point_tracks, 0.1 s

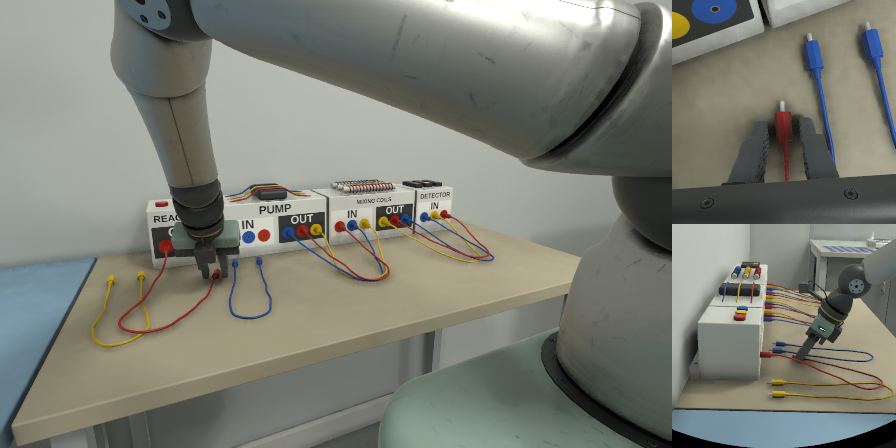R -242 94 719, -9 71 70, 99 -3 16, 26. Camera 1072, 1 -97 -25
0: (204.5, 228.1, 0.635)
1: (202.3, 270.7, 0.715)
2: (226.2, 269.5, 0.722)

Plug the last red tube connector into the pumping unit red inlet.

0: (204.3, 228.1, 0.635)
1: (209.0, 270.4, 0.717)
2: (219.4, 269.9, 0.720)
